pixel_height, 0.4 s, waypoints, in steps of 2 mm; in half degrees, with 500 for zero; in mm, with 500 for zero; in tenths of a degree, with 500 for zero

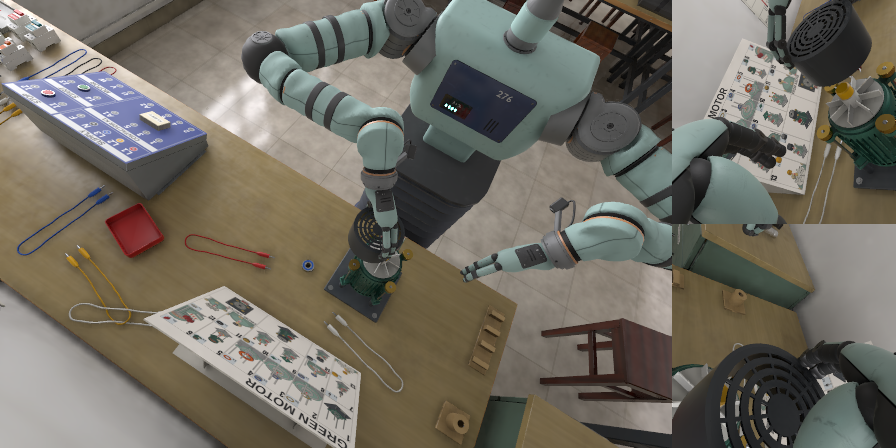R 173 583 283, 0 100 0, 24 0 -97, 81, tips 12 -14 101, 18 100 96, 4 99 100. L 386 556 196, -1 100 0, 97 0 24, 81, tips 13 10 103, 20 -89 104, 5 -89 105. Base. Camera 1659, 13 89 44, 99 -15 0

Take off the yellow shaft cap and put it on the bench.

R337206537500500500500t500535504i498478506m501478503 L487269552500500500500i500500500m500500500 B500500500
